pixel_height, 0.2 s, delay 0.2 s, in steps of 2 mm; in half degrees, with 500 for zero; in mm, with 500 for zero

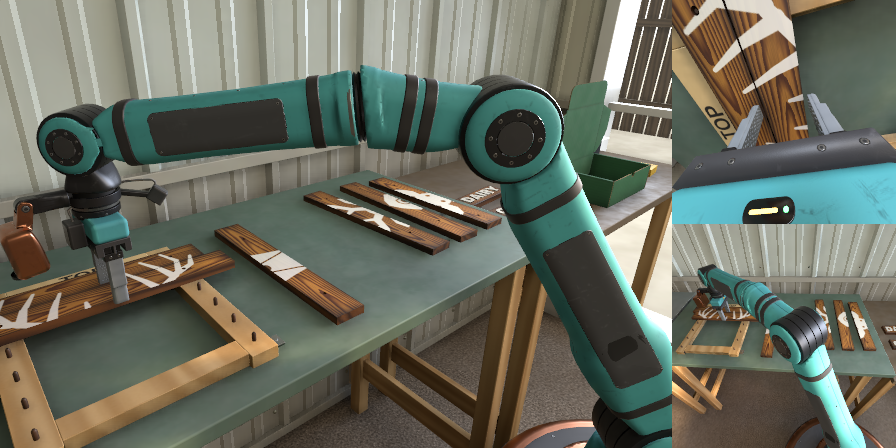R -338 380 636, 0 100 0, 65 0 -76, 64. Camera 1277, 0 40 92, 100 -1 0

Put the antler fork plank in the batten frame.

R111280451500500500504
